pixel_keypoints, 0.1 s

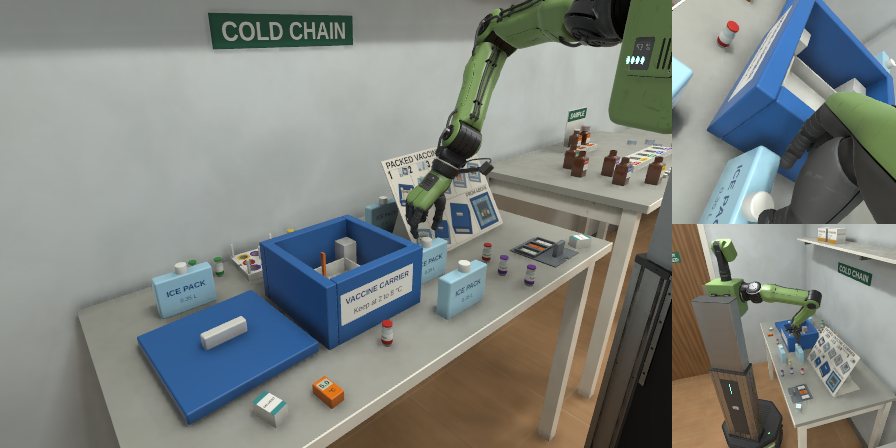R 214 13 991, 7 81 58, -86 35 -38, 26, tips 15 18 124, 16 75 125, 6 43 74, -10 40 66. Base. Camera 548, -4 -92 -39

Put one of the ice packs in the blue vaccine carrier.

R592439501598496505579506509t500500500i500500500m500500500r500500500 B500500500
